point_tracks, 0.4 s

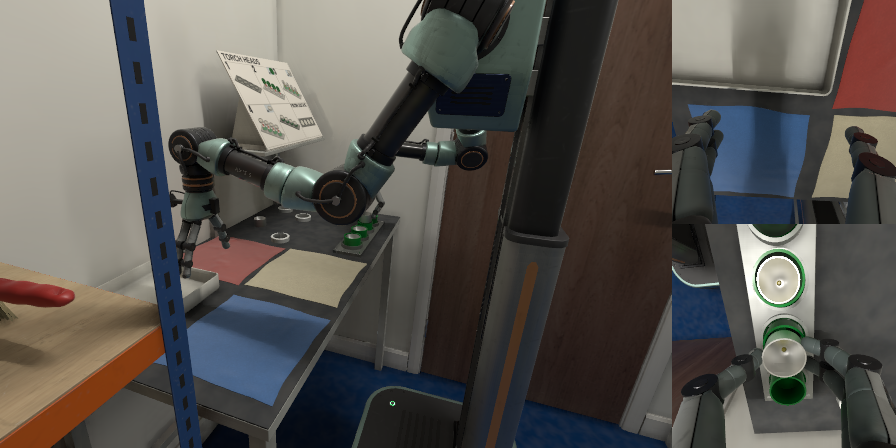R 104 -36 1262, -3 94 34, -93 -15 32, 38, tips 0 -29 145, 12 26 147, -12 27 147. L -283 68 787, -3 94 34, 32 -31 90, 126, tips 0 75 145, 12 -74 147, -12 -74 147. Base. Camera 1216, 3 -94 -34
0: (366.9, 178.9, 1.222)
1: (372.8, 213.9, 1.253)
2: (356.9, 211.5, 1.272)
3: (0.000, -0.029, 0.145)
4: (0.012, 0.026, 0.147)
5: (-0.012, 0.027, 0.147)
10: (199.1, 201.2, 0.746)
11: (224.4, 242.2, 0.852)
12: (181.1, 268.6, 0.721)
13: (0.000, 0.075, 0.145)
14: (0.012, -0.074, 0.147)
15: (-0.012, -0.074, 0.147)
base: (0.000, 0.000, 0.000)

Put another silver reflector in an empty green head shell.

0: (366.8, 181.8, 1.224)
1: (370.7, 216.3, 1.258)
2: (358.9, 214.5, 1.272)
3: (0.000, -0.022, 0.144)
4: (0.012, 0.021, 0.146)
5: (-0.012, 0.020, 0.146)
10: (199.1, 201.2, 0.746)
11: (224.4, 242.2, 0.852)
12: (181.1, 268.7, 0.721)
